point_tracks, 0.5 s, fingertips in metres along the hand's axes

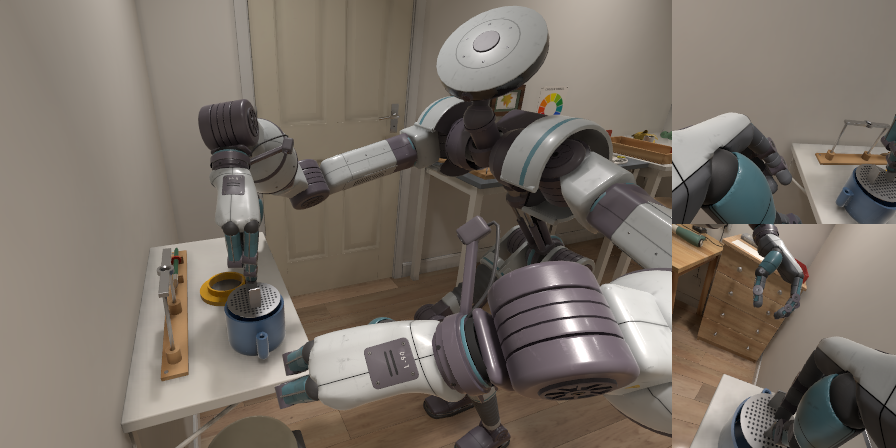R -145 77 650, 2 93 38, 12 37 -92, 0, tips 22 49 152, 25 67 154, 9 56 79. L -9 163 453, -28 38 88, 92 -16 36, 36, tips 21 -30 154, 30 -86 155, 6 -86 155. Base. Camera 1352, 1 -91 -42
0: (240.8, 201.3, 0.605)
1: (248.9, 266.2, 0.659)
2: (247.9, 272.0, 0.641)
3 thumb: (0.022, 0.049, 0.152)
4 index: (0.025, 0.067, 0.154)
5 middle: (0.009, 0.056, 0.079)
10: (361.9, 354.8, 0.347)
11: (348.7, 356.0, 0.463)
12: (304.6, 369.6, 0.443)
13 thumb: (0.021, -0.030, 0.154)
14 index: (0.030, -0.086, 0.155)
15 middle: (0.006, -0.086, 0.155)
base: (0.000, 0.000, 0.000)

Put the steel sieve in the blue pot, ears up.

0: (242.4, 215.8, 0.615)
1: (250.4, 277.6, 0.672)
2: (249.6, 283.8, 0.654)
3 thumb: (0.024, 0.062, 0.148)
4 index: (0.027, 0.054, 0.149)
10: (362.0, 355.0, 0.347)
11: (348.8, 356.1, 0.463)
12: (304.7, 369.8, 0.443)
13 thumb: (0.021, -0.030, 0.153)
